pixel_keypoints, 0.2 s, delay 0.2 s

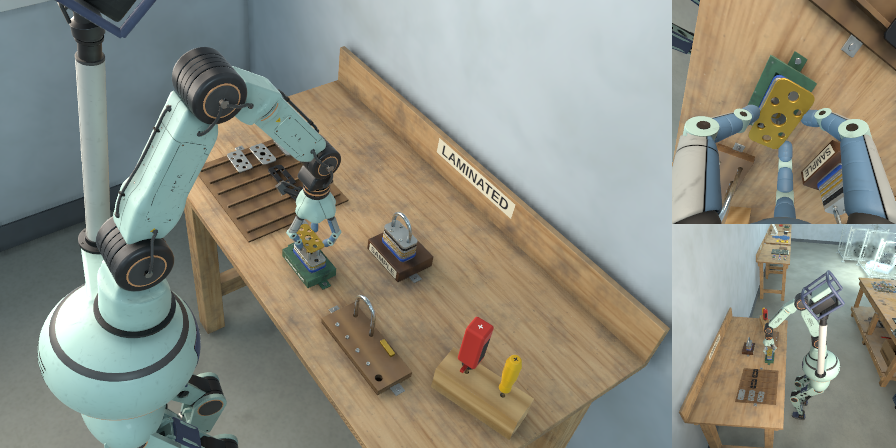R -51 31 1688, -6 69 72, 84 -36 40, 49, tips 0 -39 146, 25 16 146, -25 17 147. Base. Camera 1317, 5 -70 -71

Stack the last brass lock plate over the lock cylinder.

R480471500469531501489519498t500511497i500494499m502492498 B500500500
